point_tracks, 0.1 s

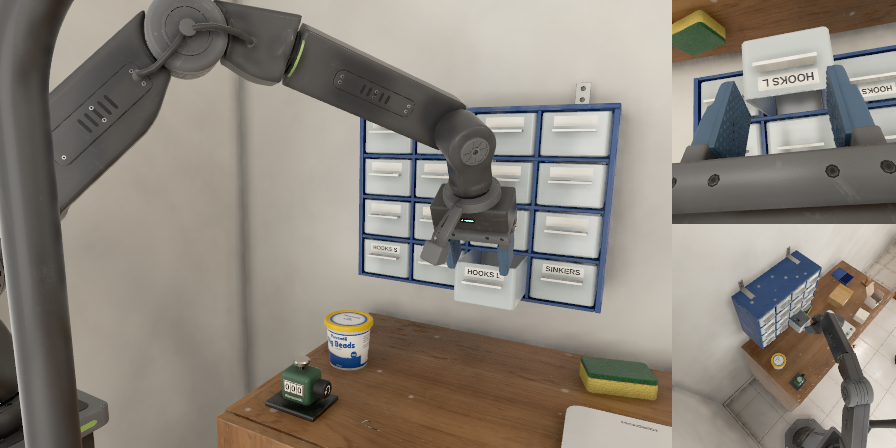R 198 45 667, 26 77 58, -86 -9 50, 60. Camera 379, 0 -99 -17
0: (469.7, 184.8, 0.597)
1: (508.3, 259.4, 0.646)
2: (449.8, 252.2, 0.687)

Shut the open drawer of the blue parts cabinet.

0: (467.2, 213.5, 0.597)
1: (509.8, 286.5, 0.644)
2: (444.2, 276.6, 0.689)
